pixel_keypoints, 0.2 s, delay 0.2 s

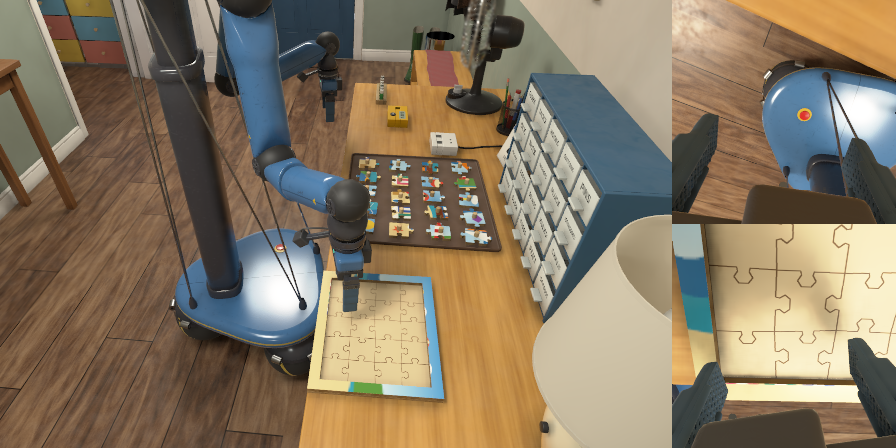R 21 130 933, 0 76 64, 14 64 -76, 92. L -26 -386 1545, 0 77 64, 13 64 -76, 94. Base. Camera 750, 0 -77 -64

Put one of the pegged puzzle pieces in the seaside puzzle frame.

R541496557535547527539571579 L491280500 B500500500
